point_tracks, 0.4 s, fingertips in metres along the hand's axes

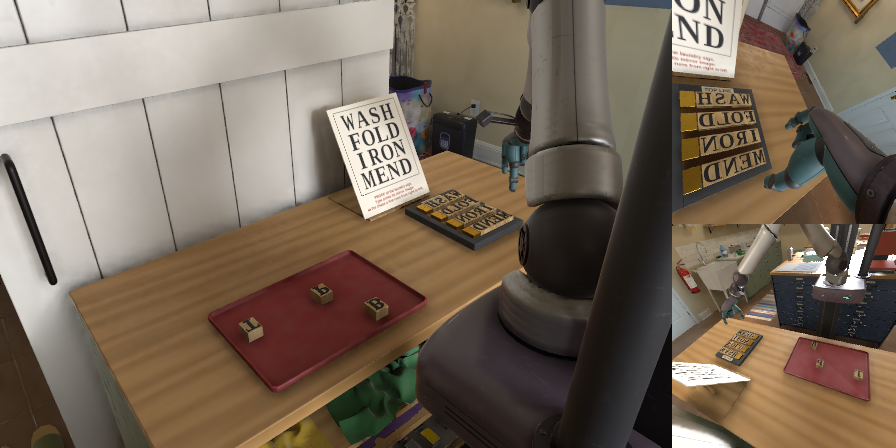R 406 -110 1194, 4 87 49, 11 -49 87, 57, tips 15 -2 124, 15 96 125, 7 44 74, -10 40 66, -21 38 59. Base. Camera 636, -3 -87 -49
0: (514.6, 126.7, 1.136)
1: (510.7, 182.9, 1.161)
2: (504.7, 169.5, 1.228)
3 thumb: (0.015, -0.002, 0.124)
4 index: (0.015, 0.096, 0.125)
5 middle: (0.007, 0.044, 0.074)
6 ring: (-0.010, 0.040, 0.066)
7 little: (-0.021, 0.038, 0.059)
base: (0.000, 0.000, 0.000)

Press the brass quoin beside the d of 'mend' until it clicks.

0: (516.2, 126.0, 1.139)
1: (511.5, 182.0, 1.165)
2: (507.0, 168.6, 1.231)
7 little: (-0.021, 0.039, 0.059)
